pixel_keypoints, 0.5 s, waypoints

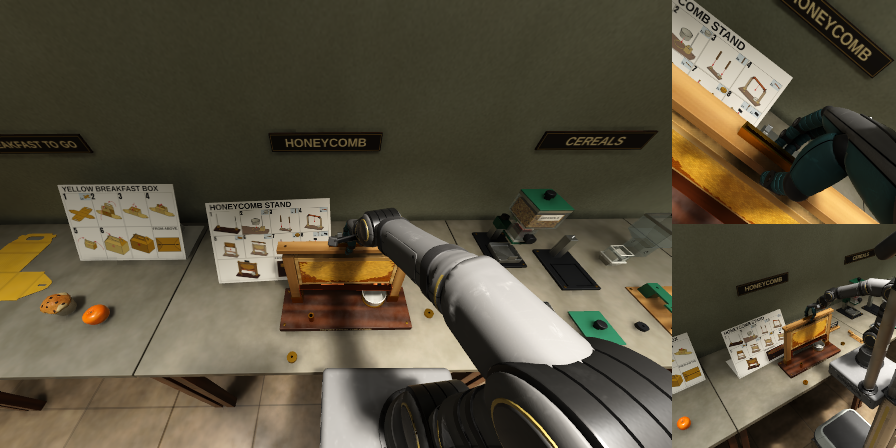R 31 58 629, -19 69 70, -2 -71 70, 26, tips 13 21 104, 19 60 105, 5 60 105. Base. Head 0 45. Camera 784, 0 -71 -71

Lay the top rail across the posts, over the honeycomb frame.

R522488516510543523510529505t502525490i499486496m499485494 B500500500 E500500
